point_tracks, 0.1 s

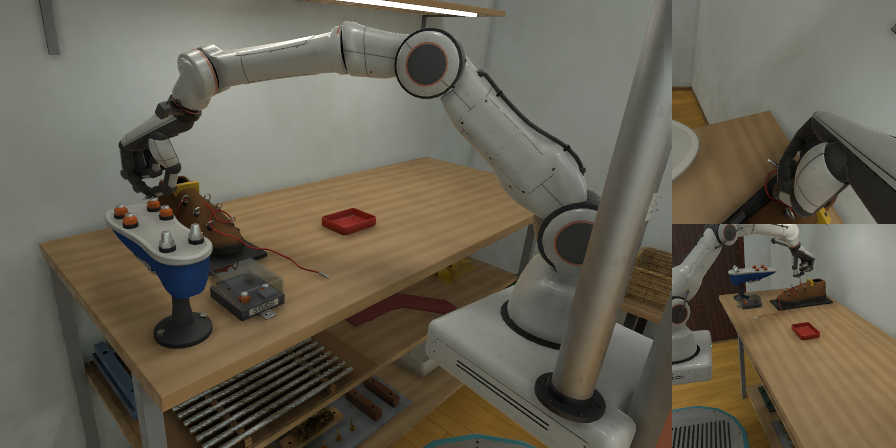R -385 -58 966, -4 92 40, -95 -15 27, 0, tips 24 57 155, 26 74 157, 10 63 94, -14 59 84, -30 58 76. Base. Camera 445, 4 -93 -37
0: (145.4, 139.1, 0.919)
1: (156.6, 196.0, 0.964)
2: (148.6, 194.8, 0.969)
3: (0.024, 0.057, 0.155)
4: (0.026, 0.074, 0.157)
5: (0.010, 0.063, 0.094)
6: (-0.014, 0.059, 0.084)
7: (-0.030, 0.058, 0.076)
base: (0.000, 0.000, 0.000)

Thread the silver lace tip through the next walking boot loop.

0: (155.7, 134.5, 0.928)
1: (166.4, 190.7, 0.976)
2: (157.3, 190.0, 0.977)
3: (0.025, 0.062, 0.152)
4: (0.027, 0.071, 0.155)
5: (0.010, 0.063, 0.093)
6: (-0.014, 0.060, 0.083)
7: (-0.030, 0.058, 0.075)
